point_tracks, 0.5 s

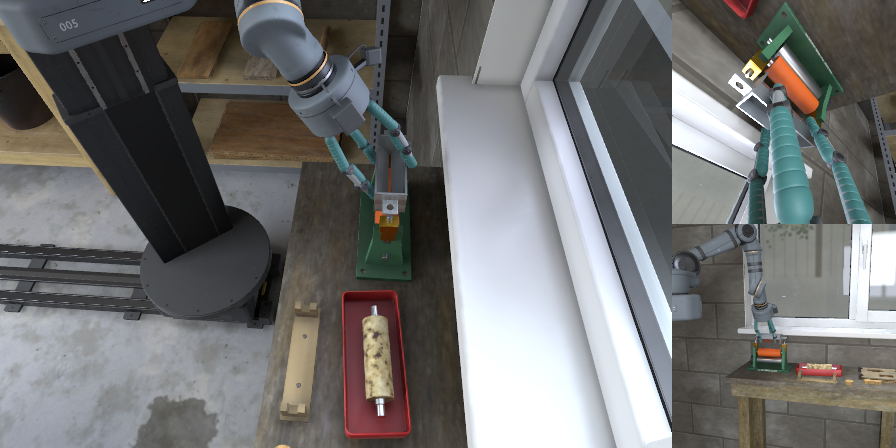R 80 -90 710, 54 52 66, -84 25 48, 75. Camera 702, -2 -58 -82
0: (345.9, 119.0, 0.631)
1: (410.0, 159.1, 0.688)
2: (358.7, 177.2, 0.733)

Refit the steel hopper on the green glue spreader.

0: (345.0, 131.6, 0.649)
1: (405.5, 170.3, 0.708)
2: (360.6, 186.1, 0.749)
